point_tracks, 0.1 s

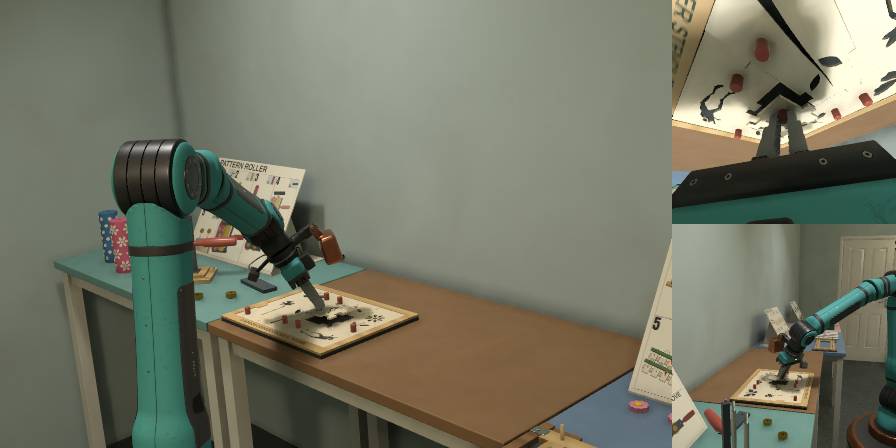R -39 175 1933, 55 79 26, -13 -23 97, 11. Camera 1466, -7 -97 -24
0: (286.7, 259.3, 1.902)
1: (318.0, 303.7, 1.918)
2: (316.5, 299.3, 1.948)

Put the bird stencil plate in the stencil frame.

0: (285.7, 264.4, 1.907)
1: (316.1, 308.4, 1.926)
2: (315.5, 305.5, 1.946)
